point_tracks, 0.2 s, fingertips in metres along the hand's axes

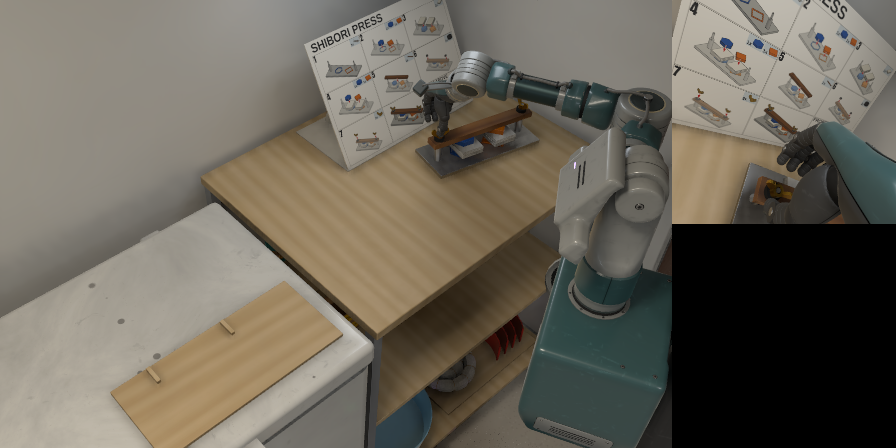R 220 -221 1733, -2 71 71, -29 -68 67, 40, tips 15 19 124, 21 74 126, 4 74 125, -12 75 122, -27 77 109. Base. Camera 1179, 0 -71 -70
0: (440.6, 77.3, 1.648)
1: (439.6, 131.0, 1.713)
2: (429.5, 114.9, 1.753)
3 thumb: (0.015, 0.019, 0.124)
4 index: (0.021, 0.074, 0.126)
5 middle: (0.004, 0.074, 0.125)
6 ring: (-0.012, 0.075, 0.122)
7 little: (-0.027, 0.077, 0.109)
base: (0.000, 0.000, 0.000)

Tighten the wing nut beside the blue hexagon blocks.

0: (440.3, 77.5, 1.649)
1: (439.3, 131.2, 1.714)
2: (429.2, 115.1, 1.754)
4 index: (0.021, 0.074, 0.125)
6 ring: (-0.012, 0.076, 0.122)
